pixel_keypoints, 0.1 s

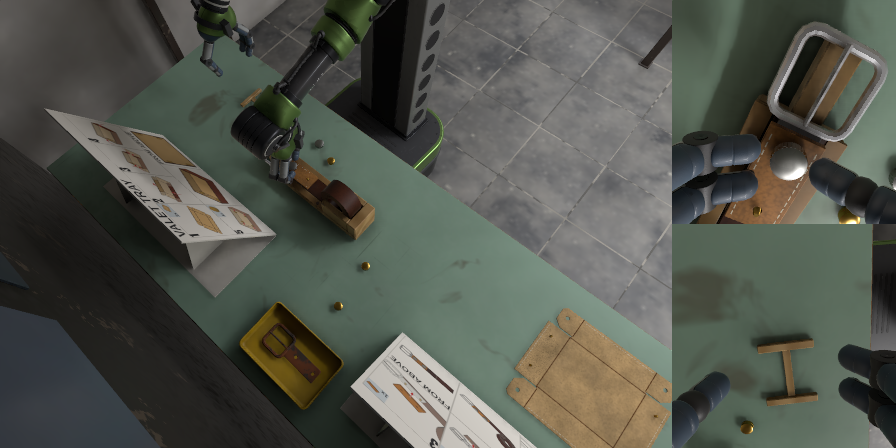R -249 -394 1020, 7 37 93, 69 -69 22, 69, tips 0 -43 145, 12 42 146, -12 42 146. L -104 -133 1000, 6 41 91, 35 -86 37, 27, tips 0 23 129, 12 -21 131, -12 -22 130. Base. Camera 903, -6 -38 -92

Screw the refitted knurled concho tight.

R379193500381272499410236501t500500500i500500500m500500500 L447368500452400502458427498i500500500m500500500 B500500500
